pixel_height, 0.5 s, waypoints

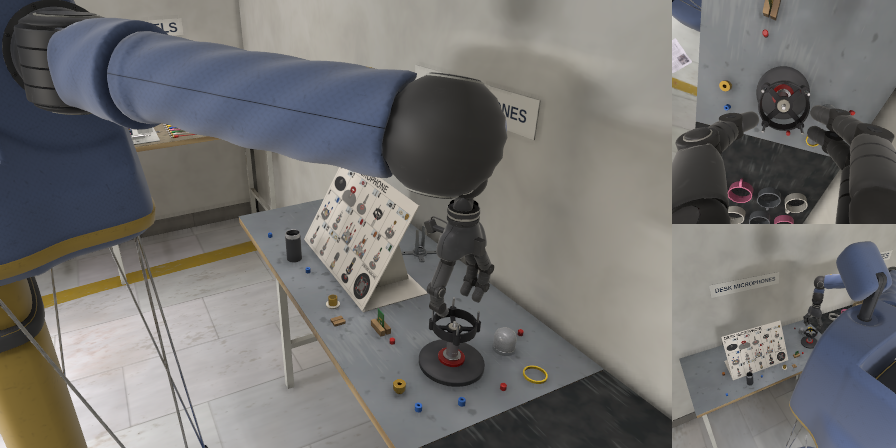R 230 624 887, 2 100 0, 77 -2 63, 67, tips 0 -45 176, 15 44 178, -15 44 177. Base. Camera 797, -1 45 89, 100 3 0

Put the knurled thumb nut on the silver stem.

R456298173500500500586t500454501i500546500m500547500 B500500500
